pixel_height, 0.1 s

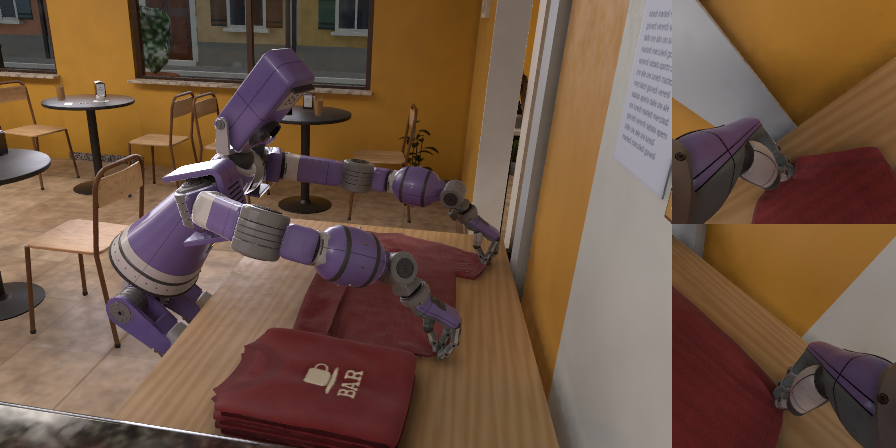R 243 682 1016, 2 100 0, 100 -2 -8, 0, tips 15 41 124, 22 49 125, 2 49 125, -13 47 122. L 457 683 1477, 2 100 -1, -98 2 19, 0, tips 14 -47 123, 22 -47 125, 6 -47 125, -12 -47 122. Base. Camera 698, 1 36 93, 100 -3 0

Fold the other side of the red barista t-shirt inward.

R438348015500500500500t505534482i496479489m503491495r500501500 L483259018500500500500t505472484i497519490m499510495r500499500
